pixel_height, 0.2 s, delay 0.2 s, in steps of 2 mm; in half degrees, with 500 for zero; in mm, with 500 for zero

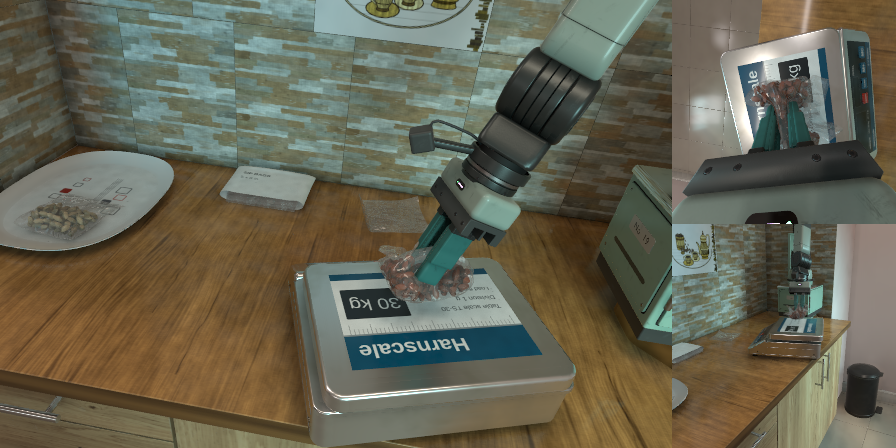R 136 336 446, -37 93 -7, -17 0 99, 17. Camera 1344, 5 54 84, 100 -9 0

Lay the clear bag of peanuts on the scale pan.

R430292486500500500491
